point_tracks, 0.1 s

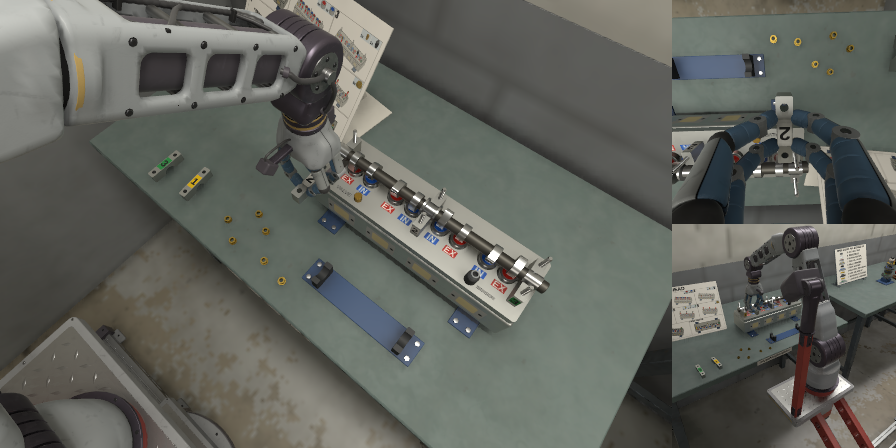R -40 -78 645, 1 42 91, -76 -59 28, 12, tips 19 -13 146, 18 15 146, -18 14 146, -18 -13 146. Base. Camera 1639, -1 -42 -91
0: (306.0, 132.3, 0.537)
1: (318.3, 182.5, 0.641)
2: (304.5, 172.2, 0.650)
3: (0.019, -0.013, 0.146)
4: (0.018, 0.015, 0.146)
5: (-0.018, 0.014, 0.146)
6: (-0.018, -0.013, 0.146)
base: (0.000, 0.000, 0.000)

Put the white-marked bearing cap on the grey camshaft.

0: (347.9, 132.7, 0.523)
1: (351.7, 182.1, 0.629)
2: (342.2, 175.4, 0.634)
3: (0.019, 0.009, 0.135)
4: (0.018, -0.017, 0.129)
5: (-0.018, -0.016, 0.130)
6: (-0.018, 0.016, 0.130)
